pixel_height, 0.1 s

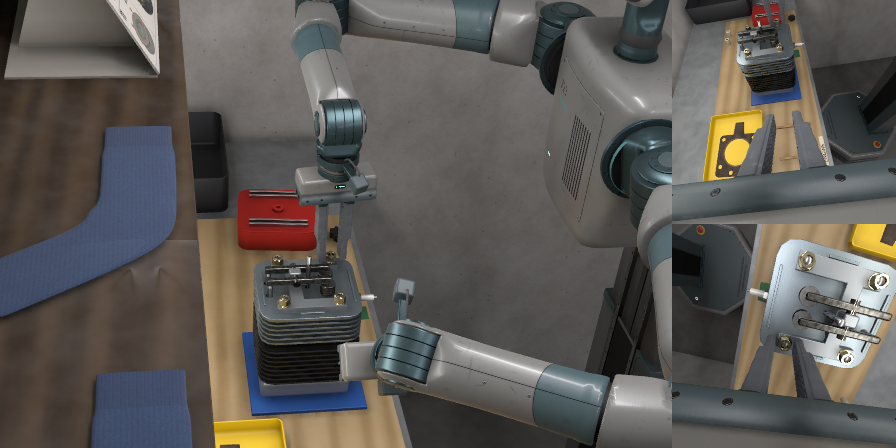R 66 1158 1540, 1 100 1, -97 1 -25, 25. L 117 1068 1163, -11 71 70, 99 0 15, 24. Base. Camera 1394, 4 58 81, 100 -6 0

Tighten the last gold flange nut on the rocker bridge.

R330251236499422500500 L370363326 B500500500
